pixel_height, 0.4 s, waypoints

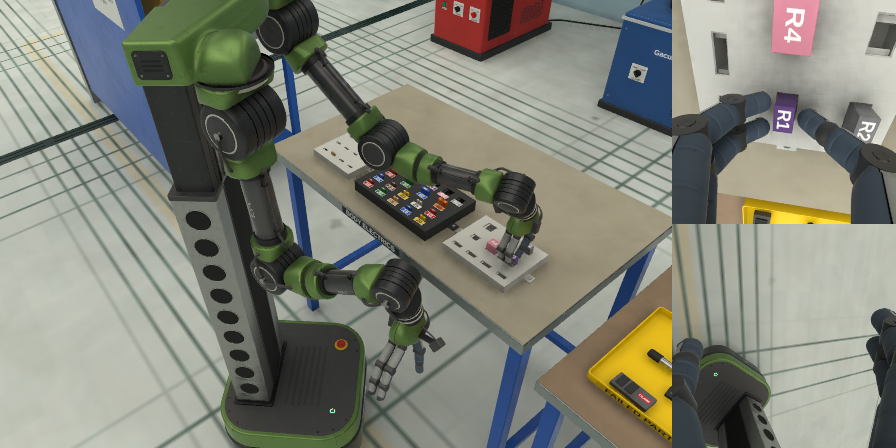R 60 1004 649, -19 89 -42, -64 -43 -63, 126, tips 0 -75 146, 12 74 147, -12 74 147. L 379 1033 1009, -9 99 -6, 79 11 60, 21, tips 0 20 145, 12 -18 146, -12 -18 147. Base. Camera 1080, -5 66 75, 100 7 0

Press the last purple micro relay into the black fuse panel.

R398377076500500500500i500500500m500500500 L513255047500500500487t500495500i500508500m500508500 B500500500
